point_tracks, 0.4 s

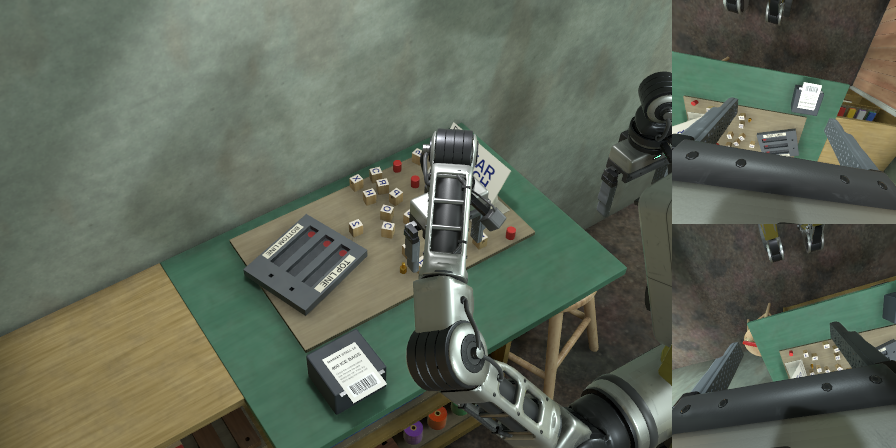R 500 -50 1405, 4 68 74, -88 38 -30, 110. L 173 39 1319, 4 67 74, -88 38 -30, 110. Base. Camera 1453, -4 -67 -74
0: (647.5, 140.5, 1.317)
1: (659.7, 179.7, 1.425)
2: (600.5, 207.9, 1.386)
10: (448.7, 194.4, 1.231)
11: (409.5, 263.6, 1.300)
12: (478.0, 231.7, 1.339)
base: (0.000, 0.000, 0.000)

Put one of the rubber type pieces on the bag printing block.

0: (647.7, 140.2, 1.316)
1: (659.8, 179.4, 1.424)
2: (600.7, 207.7, 1.385)
10: (449.0, 194.1, 1.230)
11: (409.7, 263.2, 1.299)
12: (478.2, 231.3, 1.338)
base: (0.005, 0.000, 0.019)
